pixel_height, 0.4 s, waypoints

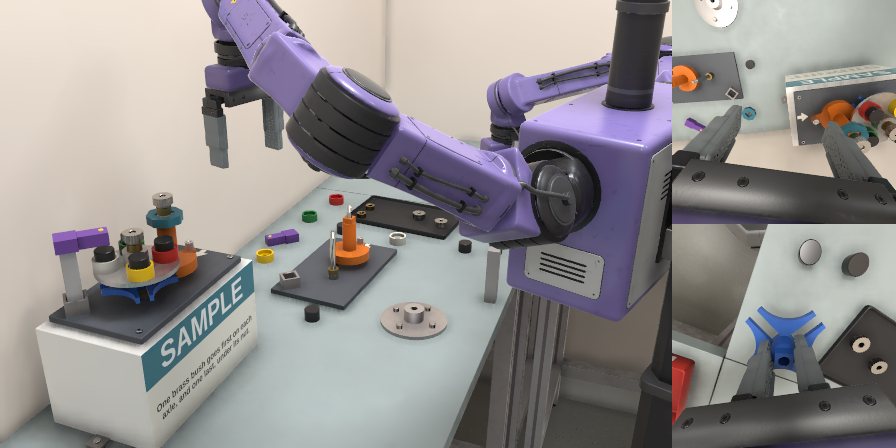R 334 572 1419, 0 100 1, -98 0 -21, 26. L -131 329 1009, 0 100 0, -66 0 -75, 94. Base. Camera 653, -1 41 91, 100 1 0

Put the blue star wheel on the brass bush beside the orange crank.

R501195082500500500490 L246148324 B500500504
